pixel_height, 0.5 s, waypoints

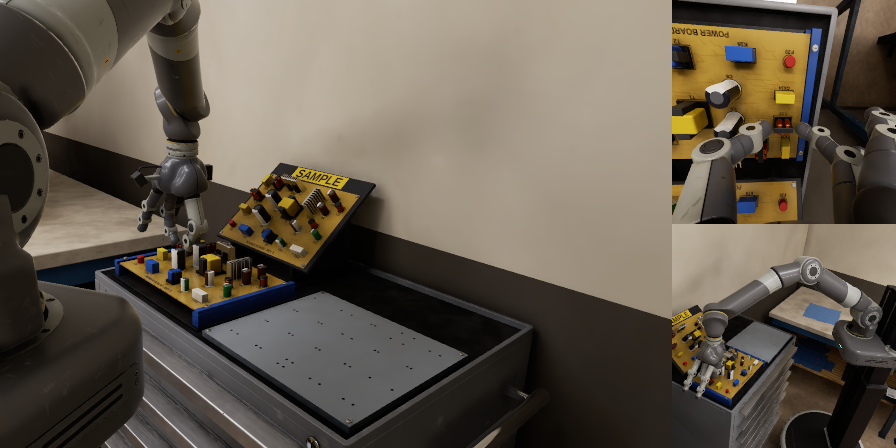R -297 328 1030, -5 100 5, -71 -7 70, 31, tips 0 -28 176, 30 110 169, 0 26 178, -30 108 170. Base. Camera 378, 1 26 97, 100 -5 0

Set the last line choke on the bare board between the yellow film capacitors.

R180219092500500500501t500500500i500514489m500500500r500516487 B500500500
